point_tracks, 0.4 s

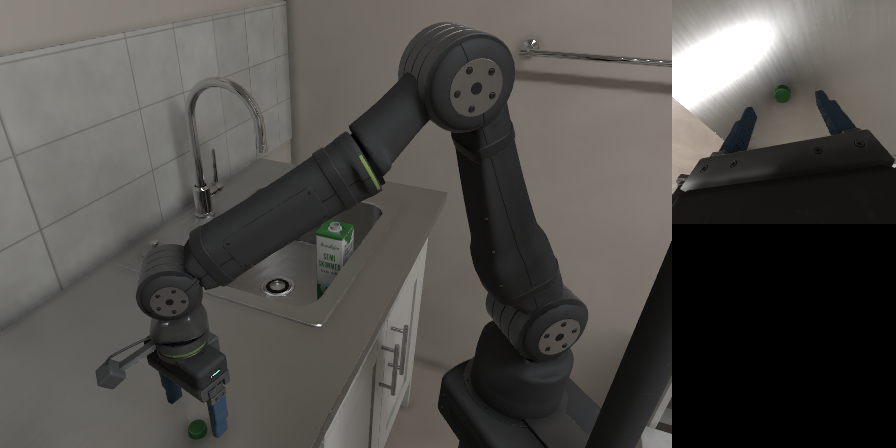R -198 262 681, -1 87 50, -81 -30 50, 85. Camera 783, 0 -86 -50
0: (182.6, 345.6, 0.621)
1: (220.9, 427.3, 0.655)
2: (171.0, 390.8, 0.708)

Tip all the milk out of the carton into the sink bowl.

0: (242.2, 287.5, 0.686)
1: (255.7, 379.5, 0.692)
2: (207.0, 336.5, 0.760)
